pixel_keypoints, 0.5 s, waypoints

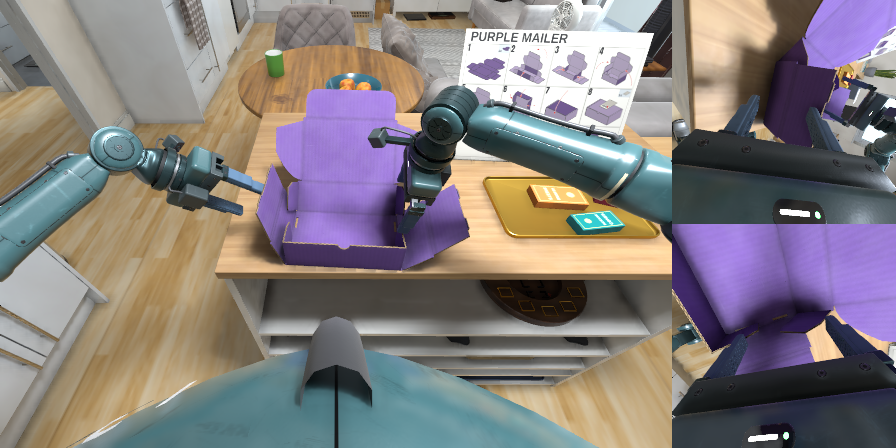R 131 -44 599, -11 49 86, 10 -86 50, 109. L -166 -47 576, 72 27 64, 68 -47 -56, 66. Base. Head 0 49. Camera 1366, 0 -66 -75

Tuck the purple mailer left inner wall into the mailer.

R586413501567505512564450482 L357427493436442495411477496 B500500500 E501500
